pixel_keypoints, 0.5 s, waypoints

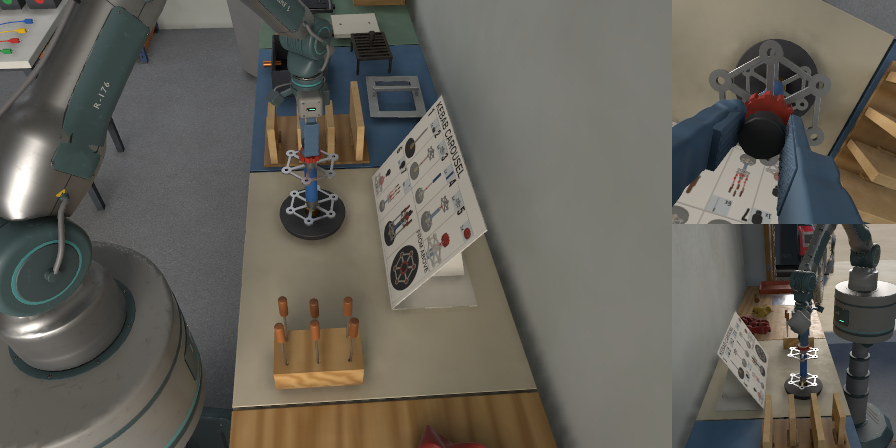R -61 -187 1098, -2 66 75, -17 -74 65, 32. Base. Camera 944, 1 -66 -75

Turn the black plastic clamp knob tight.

R475304499472382501477365496 B500500500
